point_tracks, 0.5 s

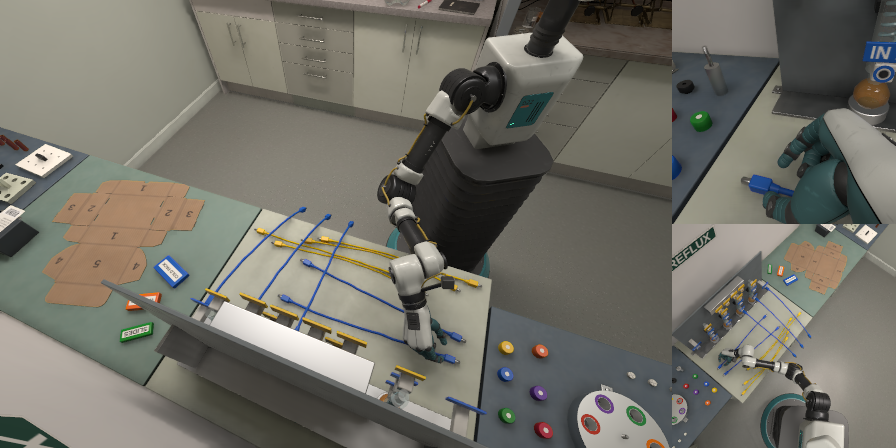R 265 316 758, 63 63 45, -37 76 -54, 15, tips 15 26 124, 15 68 125, 6 43 74, -10 40 66, -21 39 60. Base. Camera 1679, -4 -57 -82
0: (415.9, 325.8, 0.704)
1: (441.7, 341.8, 0.768)
2: (439.2, 355.4, 0.749)
3: (0.015, 0.026, 0.124)
4: (0.015, 0.068, 0.125)
5: (0.006, 0.043, 0.074)
6: (-0.010, 0.040, 0.066)
7: (-0.021, 0.039, 0.060)
base: (0.000, 0.000, 0.000)

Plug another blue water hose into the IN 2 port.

0: (421.8, 333.2, 0.725)
1: (446.9, 348.8, 0.786)
2: (444.7, 362.3, 0.767)
3: (0.015, 0.025, 0.124)
4: (0.015, 0.068, 0.126)
6: (-0.010, 0.041, 0.066)
